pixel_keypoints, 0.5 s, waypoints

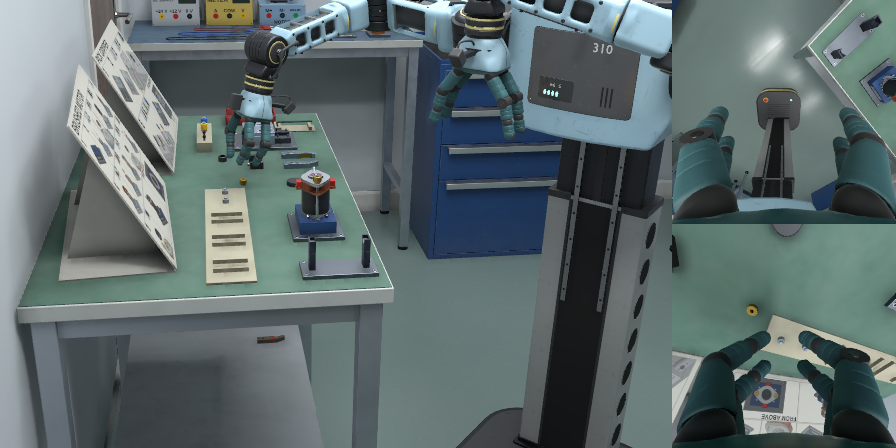R -189 -141 1766, -23 94 25, 51 34 -79, 28, tips 19 -21 131, 19 23 131, -19 23 131, -19 -23 132. L 222 -163 1356, -1 92 40, -80 -25 55, 112, tips 19 66 131, 19 -66 131, -19 -66 131, -19 66 131. Base. Camera 657, 2 -92 -40

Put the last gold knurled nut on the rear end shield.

R411328527395405525404413529t500502499i500497499m500497499r500502499 L645231500 B500500500
